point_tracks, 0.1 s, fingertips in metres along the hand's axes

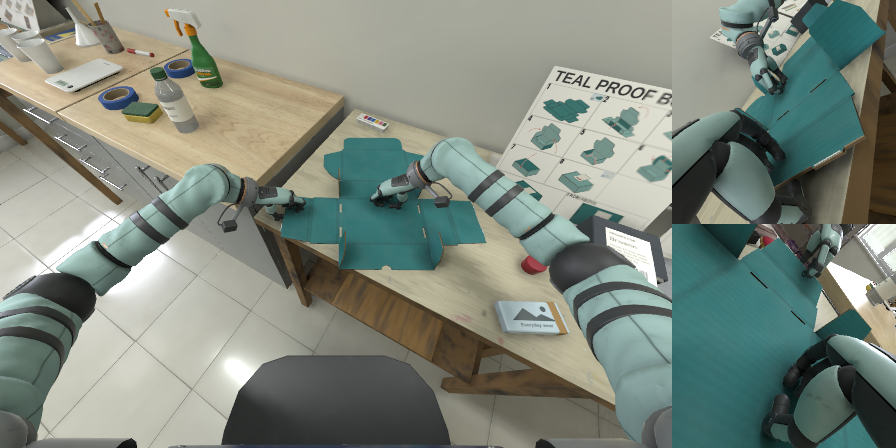R 132 -42 641, -1 56 83, -98 -16 10, 3, tips 14 29 87, 15 53 87, 5 36 61. L -110 -24 616, 26 47 84, -92 39 7, 13, tips 14 -21 91, 14 -57 91, 5 -36 62. Base. Head 0 48. Camera 504, 0 -56 -83
0: (394.9, 174.1, 0.542)
1: (389.6, 207.7, 0.640)
2: (380.8, 206.3, 0.642)
3 thumb: (0.014, 0.029, 0.087)
4 index: (0.015, 0.053, 0.087)
5 middle: (0.005, 0.036, 0.061)
10: (268.0, 184.9, 0.515)
11: (285.7, 216.2, 0.617)
12: (297.4, 211.1, 0.614)
13 thumb: (0.014, -0.021, 0.091)
14 index: (0.014, -0.057, 0.091)
15 middle: (0.005, -0.036, 0.062)
base: (0.000, 0.000, 0.000)
head: (0.001, 0.836)

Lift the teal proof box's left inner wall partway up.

0: (394.4, 178.0, 0.551)
1: (391.1, 210.9, 0.649)
2: (379.6, 209.2, 0.652)
3 thumb: (0.014, 0.023, 0.091)
4 index: (0.014, 0.056, 0.091)
5 middle: (0.005, 0.037, 0.061)
10: (267.7, 180.6, 0.505)
11: (286.0, 212.9, 0.607)
12: (297.7, 207.8, 0.605)
13 thumb: (0.015, -0.022, 0.090)
head: (0.002, 0.836)
